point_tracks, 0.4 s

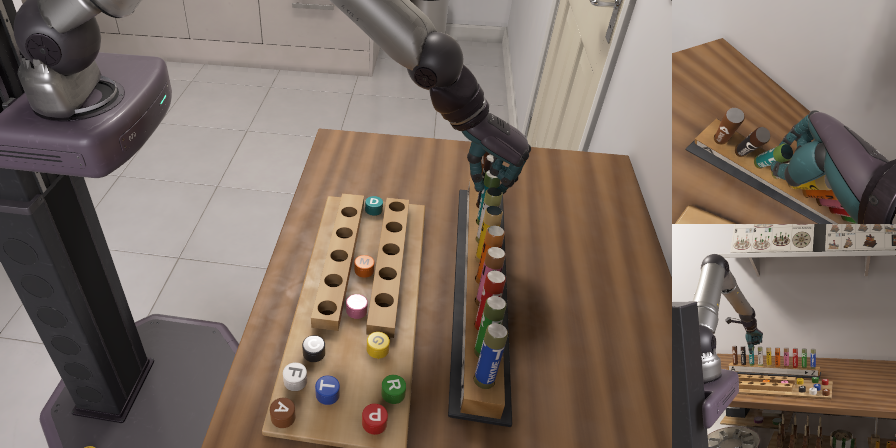R 250 -62 935, 0 76 65, 99 10 -12, 12, tips 16 27 125, 15 61 126, 7 45 63, -10 43 56, -22 42 51. Base. Camera 685, -1 -76 -65
0: (506.6, 117.2, 0.857)
1: (482.6, 182.9, 0.937)
2: (502.9, 184.6, 0.933)
3: (0.016, 0.027, 0.125)
4: (0.015, 0.061, 0.126)
5: (0.007, 0.045, 0.063)
6: (-0.010, 0.043, 0.056)
7: (-0.022, 0.042, 0.051)
base: (0.000, 0.000, 0.000)

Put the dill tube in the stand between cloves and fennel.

0: (509.3, 105.6, 0.845)
1: (480.5, 172.8, 0.925)
2: (509.7, 175.2, 0.920)
3: (0.015, 0.016, 0.124)
4: (0.015, 0.075, 0.125)
5: (0.007, 0.045, 0.065)
6: (-0.010, 0.042, 0.058)
7: (-0.021, 0.041, 0.051)
